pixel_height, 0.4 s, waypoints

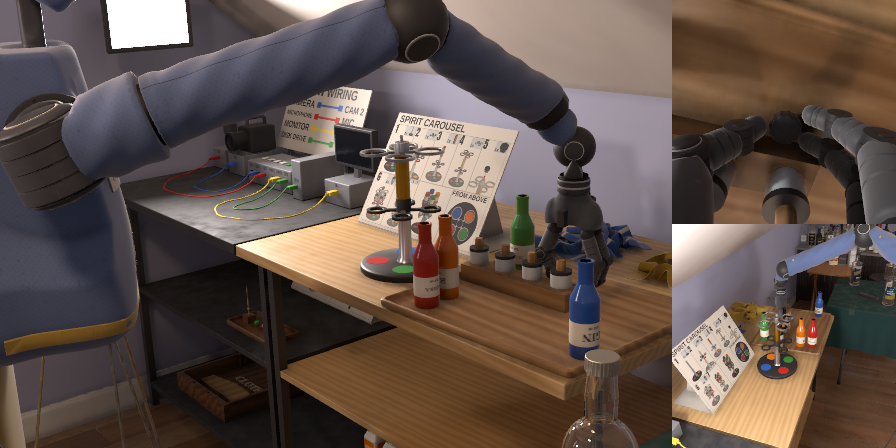R 419 625 1706, 0 100 0, 74 0 -67, 33, tips 0 -29 177, 15 27 178, -15 27 178. Base. Camera 663, -2 27 96, 100 6 0

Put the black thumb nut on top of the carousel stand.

R571280040500500500474t500516495i500488497m500486496 B500500500
